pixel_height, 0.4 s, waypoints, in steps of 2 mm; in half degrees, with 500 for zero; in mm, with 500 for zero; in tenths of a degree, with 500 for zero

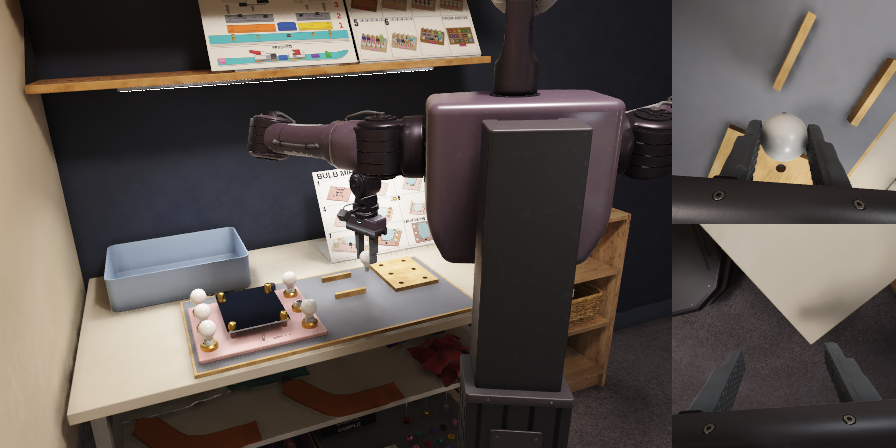R 566 537 1265, 0 100 0, 28 0 96, 69. L 61 569 1312, 0 100 1, -66 -1 75, 38. Base. Camera 1459, -1 34 94, 100 4 0

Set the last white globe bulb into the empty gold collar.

R560244461500500500500 L333266445499411500498 B500500500
